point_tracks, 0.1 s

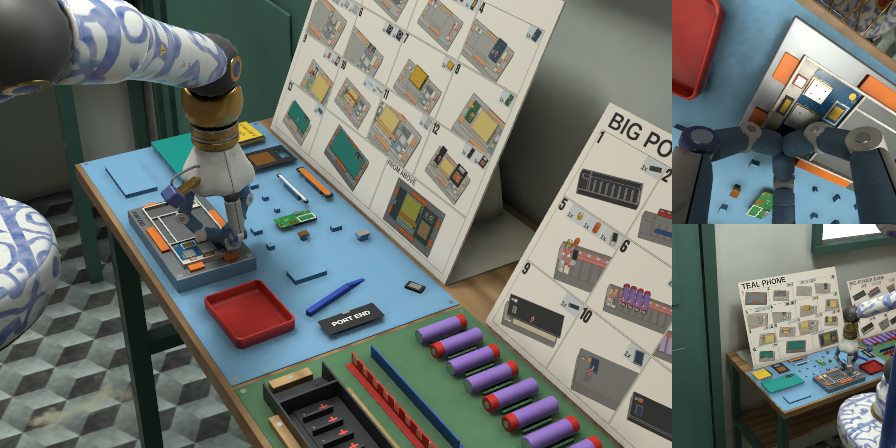R -149 23 1247, 1 84 54, -49 -47 74, 0, tips 0 -9 131, 6 3 130, -7 4 130. Base. Camera 717, 0 -85 -53
0: (216.4, 161.1, 1.183)
1: (226.0, 243.9, 1.240)
2: (220.0, 236.7, 1.254)
3: (0.000, -0.009, 0.131)
4: (0.006, 0.003, 0.130)
5: (-0.007, 0.004, 0.130)
base: (0.000, 0.000, 0.000)

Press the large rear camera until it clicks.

0: (216.7, 165.4, 1.186)
1: (226.9, 248.5, 1.242)
2: (219.8, 239.9, 1.259)
3: (0.000, -0.010, 0.133)
4: (0.008, 0.005, 0.133)
5: (-0.009, 0.005, 0.133)
